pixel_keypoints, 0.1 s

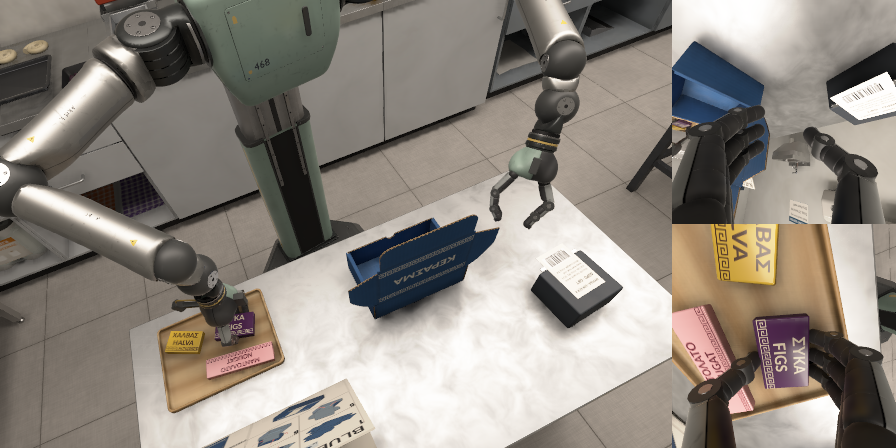R -234 233 917, 10 60 80, -11 -79 60, 50, tips 0 -34 145, 23 34 147, 0 34 147, -23 34 146. L 381 -17 851, -21 92 33, 89 32 -32, 44, tips 0 32 145, 23 -30 147, 0 -30 147, -23 -30 146. Base. Camera 867, -11 -59 -80

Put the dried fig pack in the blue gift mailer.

R377607476395660483396626474t500519495i500489498m500489498r500488498 L696406500693495499658479501t500500500i500501500m500501500r500499500 B500500500
